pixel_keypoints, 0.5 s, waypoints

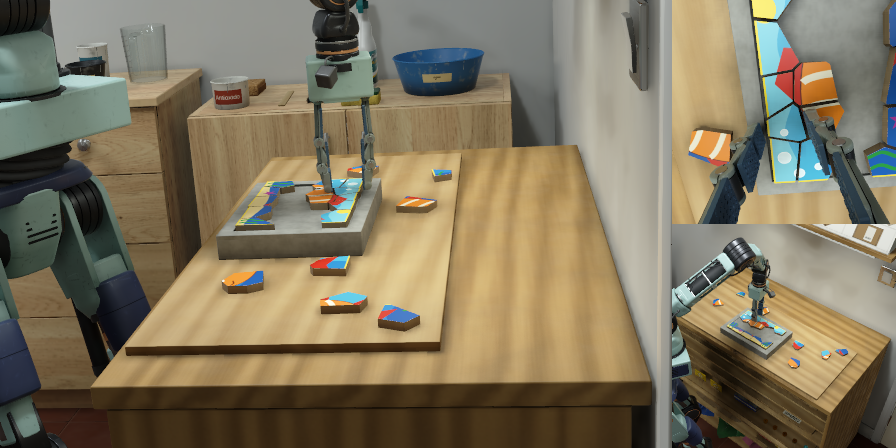R 16 -73 1673, 8 95 30, -100 9 -2, 46. Base. Camera 491, -7 -95 -29

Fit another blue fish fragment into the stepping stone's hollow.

R519276512 B500500500
